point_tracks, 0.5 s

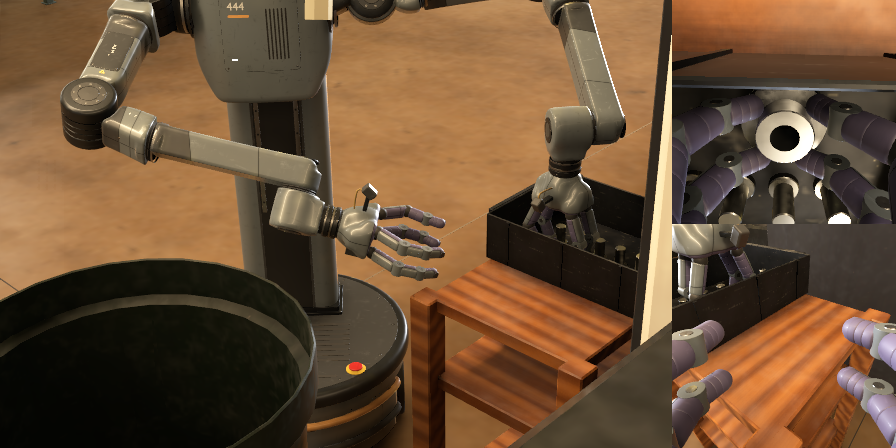R 179 42 1982, 97 24 1, -11 47 -87, 91, tips 22 -55 176, 22 55 176, -22 54 176, -22 -54 176. L 436 59 2098, 5 88 47, -69 -31 65, 31, tips 24 25 174, 22 -25 175, -22 -20 173, -22 19 173. Camera 1093, -5 -88 -47
0: (368.7, 230.4, 1.981)
1: (432.9, 231.6, 2.030)
2: (430.9, 261.2, 1.933)
3: (0.022, -0.055, 0.176)
4: (0.022, 0.055, 0.176)
5: (-0.022, 0.054, 0.176)
6: (-0.022, -0.054, 0.176)
10: (561.9, 198.1, 2.042)
11: (547.8, 248.7, 2.115)
12: (569.6, 257.4, 2.081)
13: (0.024, 0.025, 0.174)
14: (0.022, -0.025, 0.175)
15: (-0.022, -0.020, 0.173)
16: (-0.022, 0.019, 0.173)

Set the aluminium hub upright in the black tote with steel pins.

0: (368.8, 230.3, 1.981)
1: (433.0, 231.5, 2.030)
2: (431.0, 261.0, 1.934)
4: (0.022, 0.055, 0.175)
5: (-0.022, 0.055, 0.176)
6: (-0.022, -0.055, 0.176)
10: (562.1, 194.3, 2.038)
11: (544.0, 243.6, 2.117)
12: (574.0, 255.4, 2.071)
13: (0.022, 0.034, 0.176)
14: (0.022, -0.036, 0.175)
15: (-0.022, -0.033, 0.176)
16: (-0.022, 0.033, 0.176)
